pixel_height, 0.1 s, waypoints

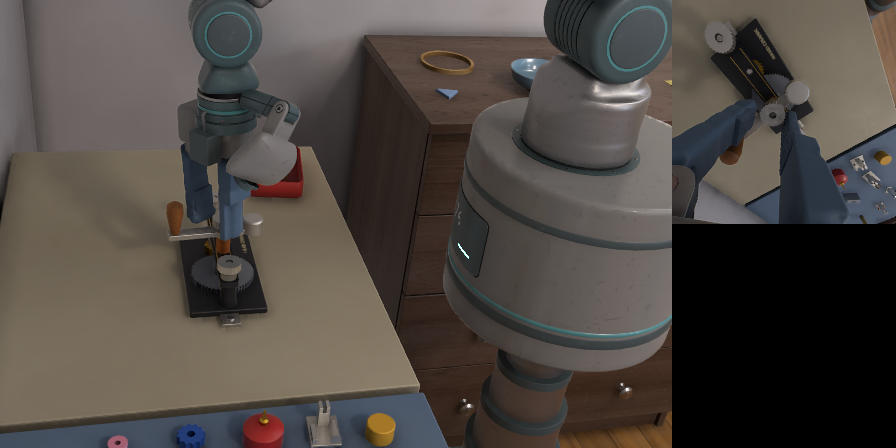R -78 554 876, 5 100 -4, 79 -7 -61, 35. Base. Camera 652, 5 52 85, 100 -10 0

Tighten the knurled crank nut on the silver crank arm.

R227224098500490499482
